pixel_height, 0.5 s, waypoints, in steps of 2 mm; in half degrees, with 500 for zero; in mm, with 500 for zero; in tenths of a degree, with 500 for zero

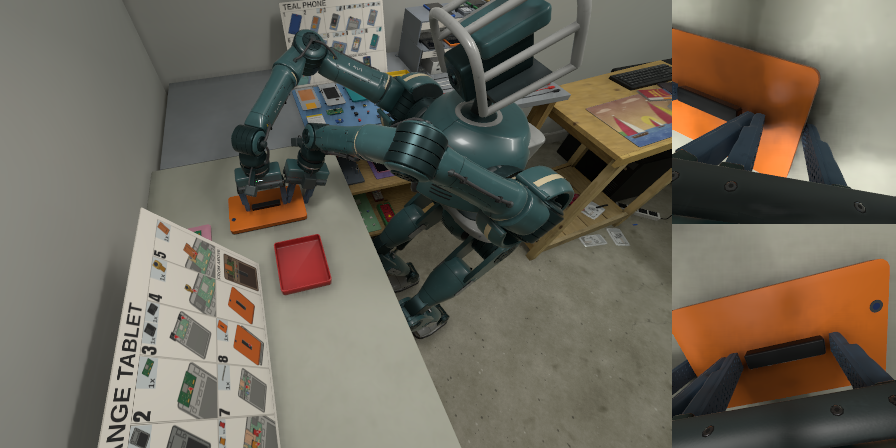R -202 634 567, -1 100 -1, -97 -1 -25, 92. L -116 644 592, -33 94 -9, 91 35 25, 41. Base. Camera 1516, -1 79 61, 100 1 0

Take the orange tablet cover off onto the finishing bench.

R265202440500500500462 L297198435500500500501 B500500500
